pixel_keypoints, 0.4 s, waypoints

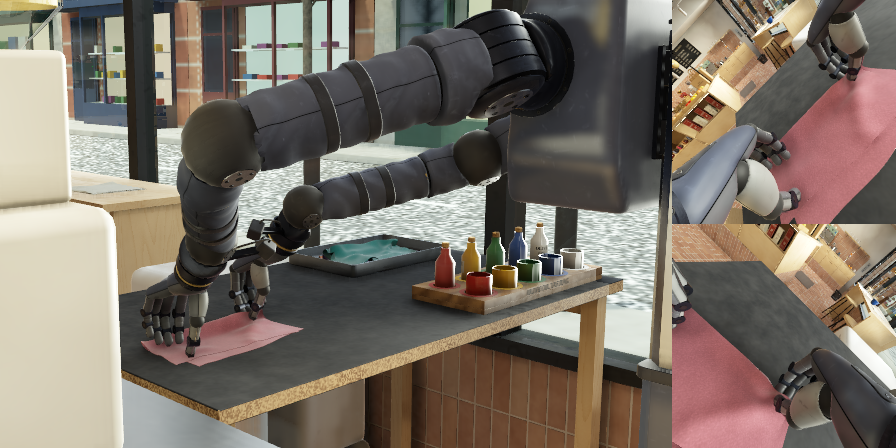R -147 154 1560, -2 98 18, -81 -12 58, 0, tips 16 42 122, 21 57 124, 5 57 124, -13 54 121, -28 56 110. L -237 183 1399, -9 97 24, 56 25 -79, 39, tips 15 -20 124, 21 -74 126, 4 -74 126, -13 -74 122, -28 -76 109. Base. Camera 430, 0 -99 -17

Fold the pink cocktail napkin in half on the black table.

R414530500418632501411630499t500502499i500497499m500500500r500501500l500500500 L356567499361688497343666500t501500501i500500500m500500500r500500500l500500500 B500500500
